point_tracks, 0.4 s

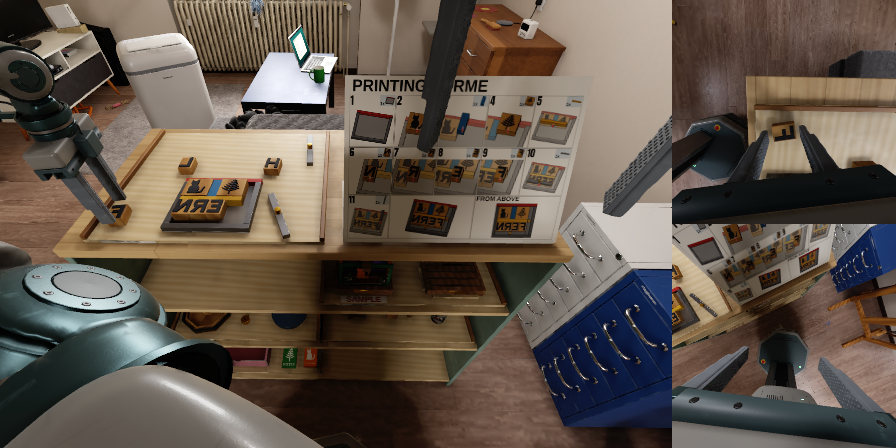R 139 -49 235, 0 68 73, 83 41 -38, 128. L -451 -36 613, 0 68 73, -15 -72 67, 56. Base. Camera 472, 0 -68 -73
0: (621.7, -47.6, 0.148)
1: (424.7, 130.9, 0.264)
2: (629.2, 195.1, 0.207)
10: (73.5, 154.6, 0.525)
11: (117.3, 192.6, 0.639)
12: (104.3, 218.5, 0.587)
base: (0.000, 0.000, 0.000)

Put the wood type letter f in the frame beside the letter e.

0: (622.0, -47.7, 0.148)
1: (424.8, 131.1, 0.263)
2: (629.7, 195.2, 0.207)
10: (78.0, 160.5, 0.534)
11: (120.4, 196.8, 0.648)
12: (107.8, 222.7, 0.597)
